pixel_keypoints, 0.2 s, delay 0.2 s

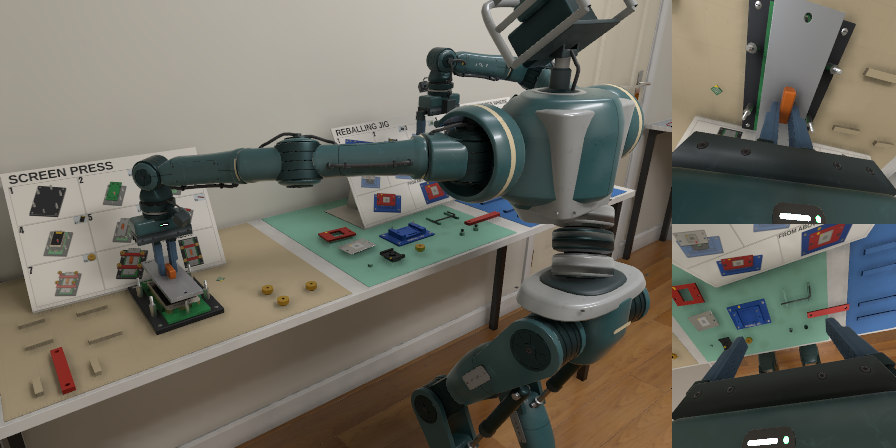R 276 -230 1413, 2 93 37, 82 -23 53, 110. L -356 93 1093, 2 93 37, -82 23 -53, 13. Base. Camera 564, -2 -93 -37

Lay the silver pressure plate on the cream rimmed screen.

R602306500 L325492503328573505338569498 B500500500
